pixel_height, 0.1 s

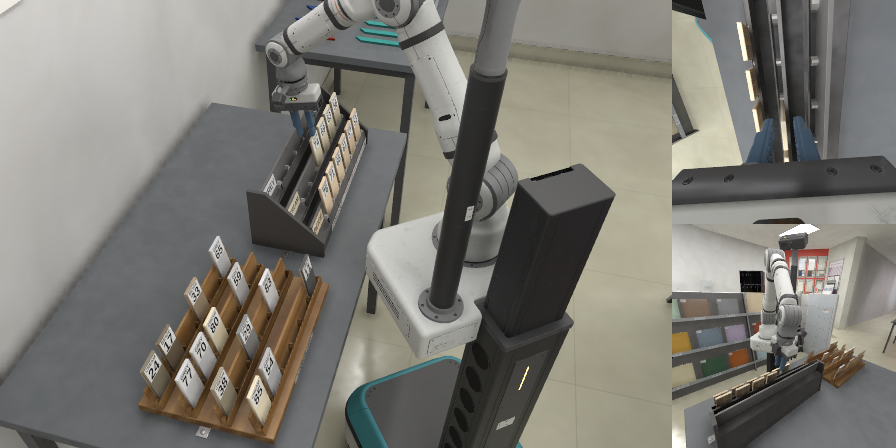R -65 906 1283, 20 98 -5, -95 20 24, 22. Base. Camera 1113, 1 69 72, 100 -1 0

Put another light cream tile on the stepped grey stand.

R296139217500500500500
